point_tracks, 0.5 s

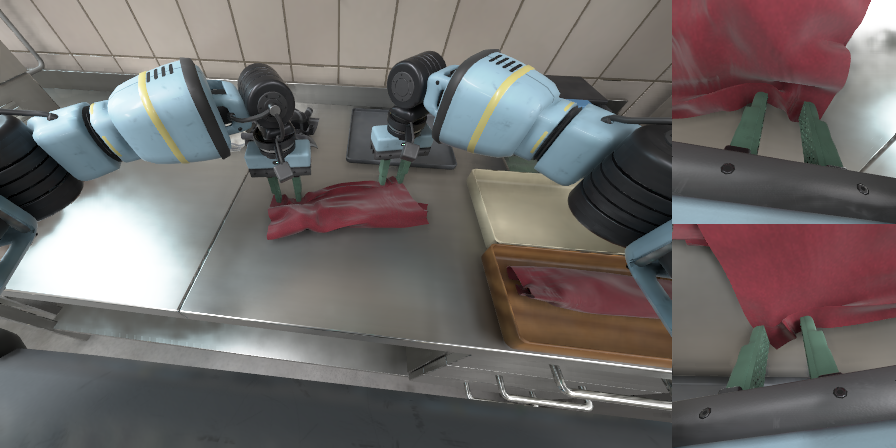R 127 -105 559, -1 60 80, -99 12 -10, 31. L -102 -62 526, 0 61 79, -100 5 -3, 32. Base. Head 6 53. Camera 394, 0 -61 -79
0: (402.6, 129.4, 0.464)
1: (401.1, 175.9, 0.562)
2: (379.5, 178.0, 0.557)
10: (276.7, 146.7, 0.431)
11: (275.4, 194.9, 0.526)
12: (299.5, 193.9, 0.527)
base: (0.000, 0.000, 0.000)
head: (0.098, 0.918)

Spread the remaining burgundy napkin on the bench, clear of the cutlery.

0: (401.8, 129.8, 0.465)
1: (398.4, 176.4, 0.563)
2: (381.0, 178.1, 0.558)
10: (277.5, 147.3, 0.433)
11: (278.4, 195.2, 0.528)
12: (297.7, 194.4, 0.529)
head: (0.096, 0.918)
